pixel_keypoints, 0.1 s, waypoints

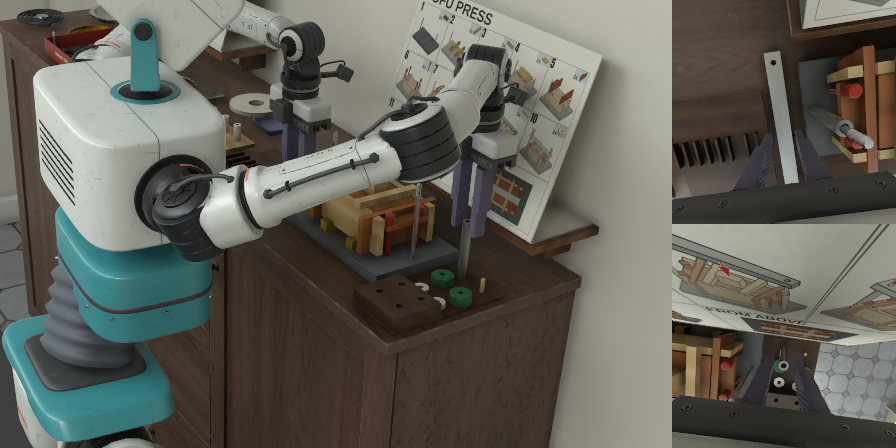R 208 -1 1762, -5 89 46, 56 41 -72, 33. L -69 -78 2008, -4 88 46, 56 41 -72, 38. Base. Camera 913, 5 -88 -46

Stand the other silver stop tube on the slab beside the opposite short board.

R637405503618497503640518504 L463341500 B500500500
